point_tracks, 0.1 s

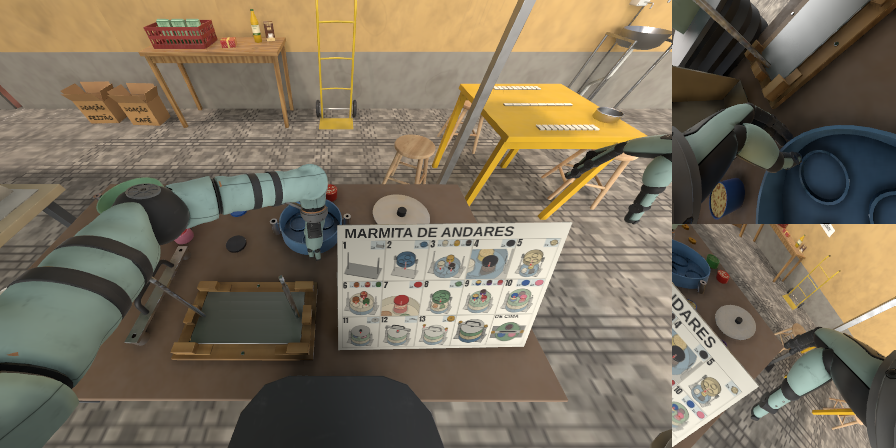R 408 -48 344, 0 64 77, -17 -76 63, 81, tips 13 -10 103, 18 89 104, 3 90 105. L -63 66 632, -5 38 92, -15 -92 37, 20, tips 13 -23 105, 18 -56 105, 4 -56 105. Base. Head 0 43. Camera 574, 0 -63 -78
0: (697.7, 112.7, 0.252)
1: (633.2, 216.3, 0.313)
2: (573.0, 171.9, 0.376)
3: (0.013, -0.010, 0.103)
4: (0.018, 0.089, 0.104)
5: (0.003, 0.090, 0.105)
10: (310.3, 231.7, 0.521)
11: (311.9, 239.5, 0.640)
12: (313.5, 253.1, 0.625)
13: (0.013, -0.023, 0.105)
14: (0.018, -0.056, 0.105)
15: (0.004, -0.056, 0.105)
base: (0.000, 0.000, 0.000)
head: (0.000, 0.750)

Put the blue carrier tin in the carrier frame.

0: (697.6, 112.7, 0.252)
1: (633.2, 216.3, 0.313)
2: (573.0, 171.9, 0.376)
10: (311.0, 236.7, 0.536)
11: (312.4, 243.4, 0.655)
12: (314.0, 256.7, 0.640)
13: (0.012, -0.023, 0.104)
